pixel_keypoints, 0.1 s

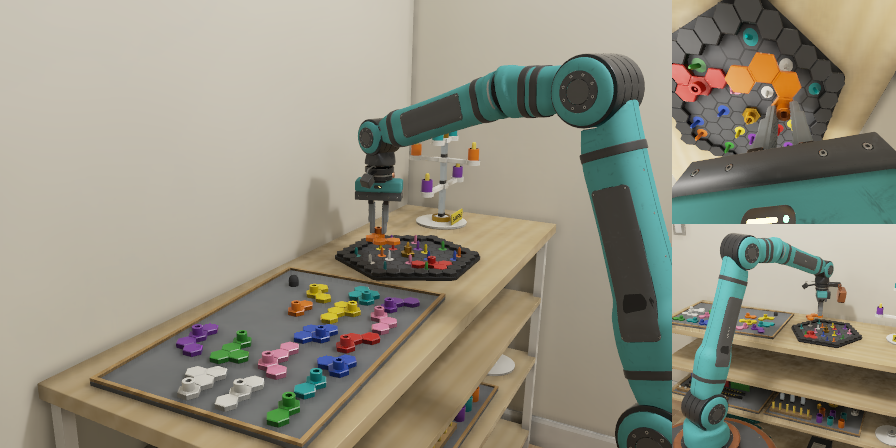R 103 10 1595, 0 97 26, -98 -5 17, 17. Camera 511, 0 -97 -26

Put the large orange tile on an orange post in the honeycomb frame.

R546434510549506511541506509
